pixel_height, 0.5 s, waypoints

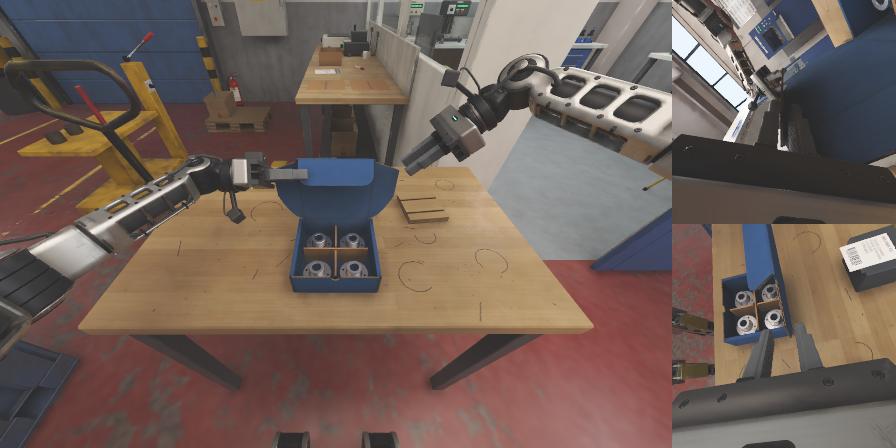R 155 242 419, -71 71 0, 0 -1 100, 26. L -68 254 397, 100 -1 0, 0 64 77, 12. Base. Head 0 45. Camera 465, 0 71 71, 100 0 0

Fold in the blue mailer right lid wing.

R409163223 L279177210509504511499 B500500500
